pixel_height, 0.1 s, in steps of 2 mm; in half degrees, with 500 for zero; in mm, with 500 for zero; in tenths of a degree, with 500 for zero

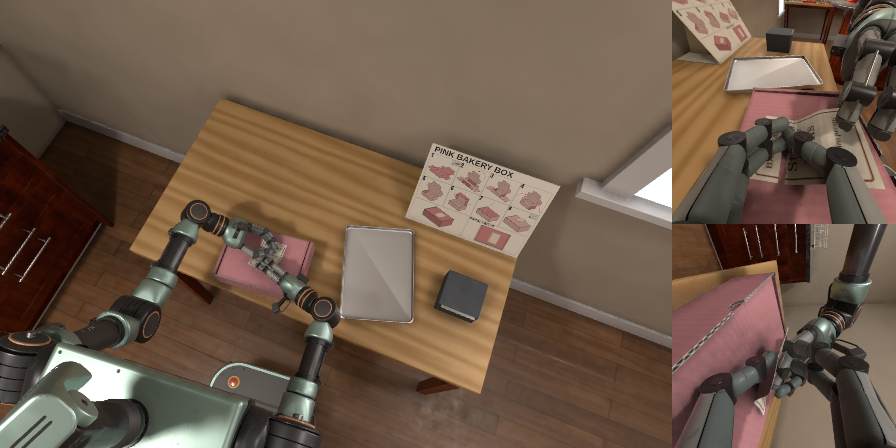R -195 1279 382, -75 26 61, -20 -97 16, 14, tips 0 -15 145, 12 18 147, -12 14 146. L -183 1299 446, 84 49 -24, -27 0 -96, 0, tips 0 6 145, 12 -3 146, -12 -1 145. Base. Camera 2208, 0 93 37, 100 -1 0

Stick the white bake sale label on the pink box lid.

R264266463500500500508t500493500i500498500m500502501 L270248451500500501500t500498500i500502499m500500500 B500500500
